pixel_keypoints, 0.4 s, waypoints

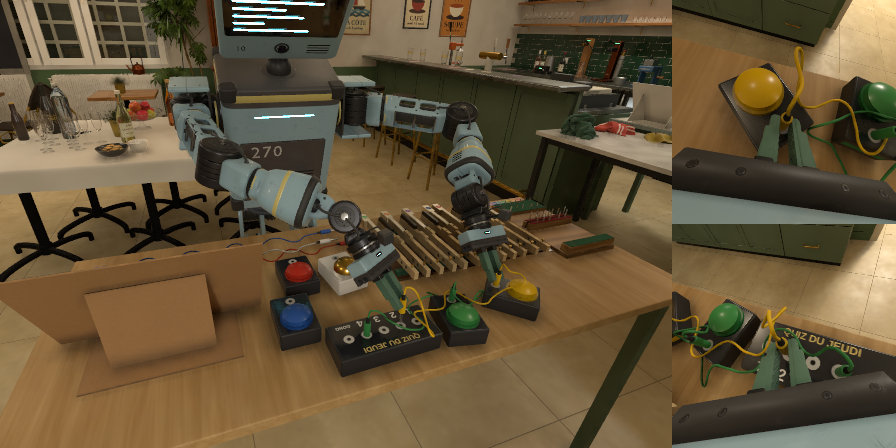R 132 161 766, 54 84 -4, -62 36 -69, 13. L 398 129 920, 22 94 -26, -94 14 -31, 13. Base. Camera 602, 2 -88 -47

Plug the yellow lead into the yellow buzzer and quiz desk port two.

R531544504564613497559619509 L642507500654575501660574497 B500500500
